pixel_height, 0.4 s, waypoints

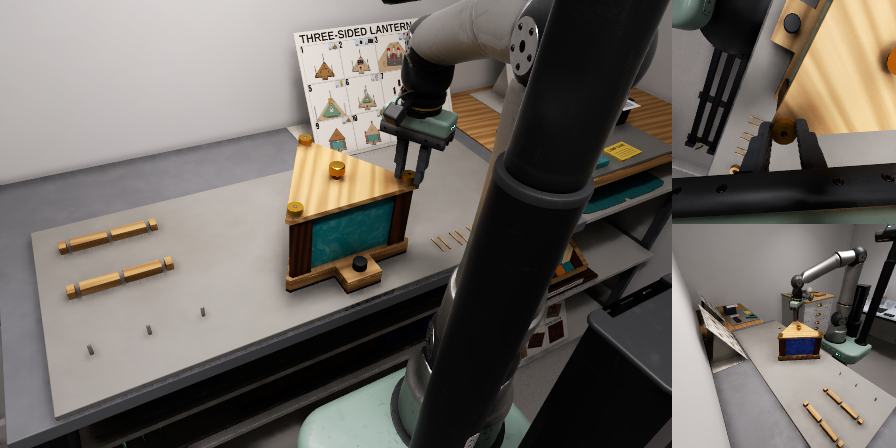R 153 469 722, 0 100 0, -86 0 51, 25. Base. Camera 660, 4 63 77, 100 -6 0

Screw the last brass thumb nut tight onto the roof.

R408172190500560500490 B500500500
